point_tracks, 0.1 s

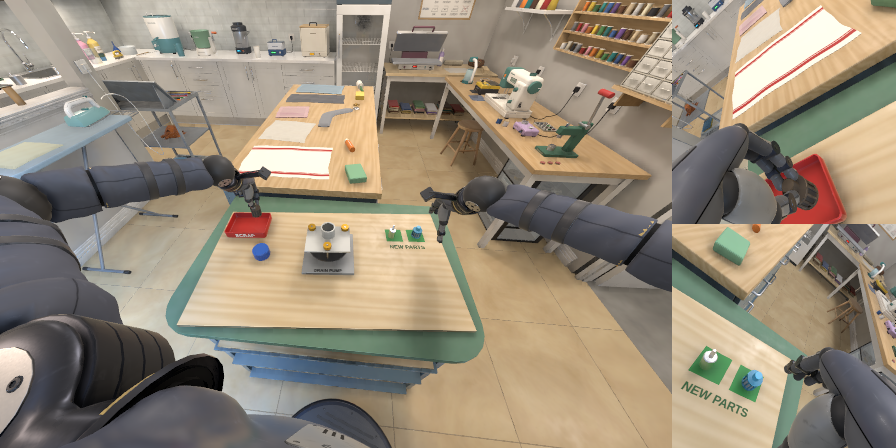R 300 -1 669, 0 70 72, 14 -71 69, 96, tips 15 -12 123, 21 106 124, 4 106 125, -13 107 122, -28 104 102. L -274 -66 745, 0 70 72, 10 71 -69, 7, tips 15 -36 124, 24 -59 125, 6 -57 125, -10 -42 56, -22 -42 51. Base. Head 22 46. Camera 647, 0 -70 -72
0: (450.2, 190.5, 0.583)
1: (439.1, 237.4, 0.629)
2: (432.5, 209.7, 0.709)
3: (0.015, -0.012, 0.123)
4: (0.021, 0.106, 0.124)
5: (0.004, 0.106, 0.125)
6: (-0.013, 0.107, 0.122)
7: (-0.028, 0.104, 0.102)
10: (241.6, 172.2, 0.659)
11: (251.9, 205.8, 0.736)
12: (253.2, 200.6, 0.755)
13: (0.015, -0.036, 0.124)
14: (0.024, -0.059, 0.125)
15: (0.006, -0.057, 0.125)
16: (-0.010, -0.042, 0.056)
17: (-0.022, -0.042, 0.051)
base: (0.000, 0.000, 0.000)
head: (0.385, 0.799)

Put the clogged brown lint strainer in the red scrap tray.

0: (450.3, 190.5, 0.583)
1: (439.2, 237.4, 0.629)
2: (432.5, 209.7, 0.709)
10: (230.5, 173.9, 0.684)
11: (241.7, 205.6, 0.763)
12: (242.3, 201.9, 0.776)
13: (0.017, -0.051, 0.118)
14: (0.022, -0.050, 0.122)
15: (0.006, -0.051, 0.122)
16: (-0.011, -0.042, 0.056)
17: (-0.021, -0.042, 0.051)
